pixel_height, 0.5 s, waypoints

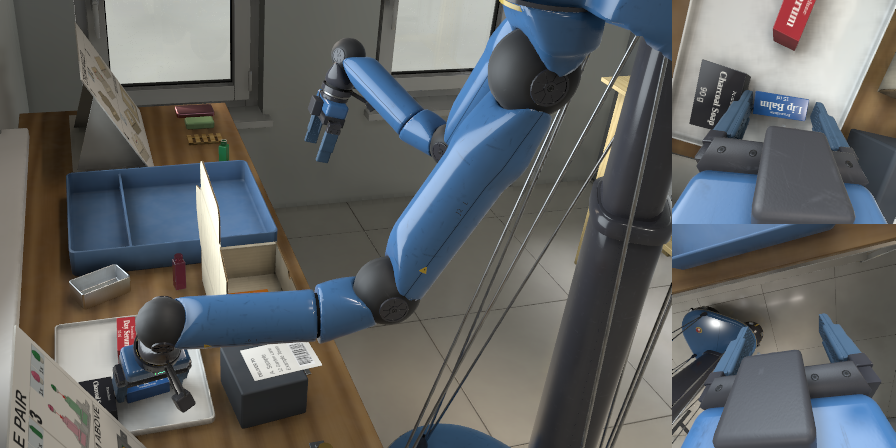R 8 784 1651, -25 97 -7, -27 0 96, 94. L -245 902 972, -22 88 41, 89 0 46, 84. Base. Camera 925, 3 51 86, 100 -7 0

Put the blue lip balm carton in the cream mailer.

R316146141 L148383024500500500480 B500500500
